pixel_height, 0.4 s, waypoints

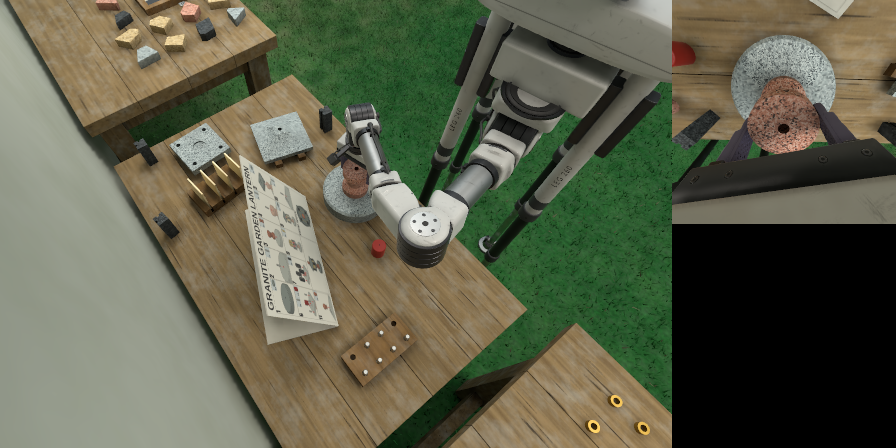R 59 916 647, 1 100 1, -79 0 61, 80. Base. Camera 1042, 0 89 46, 100 0 0

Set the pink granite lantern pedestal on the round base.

R356171126500500500515 B500500500
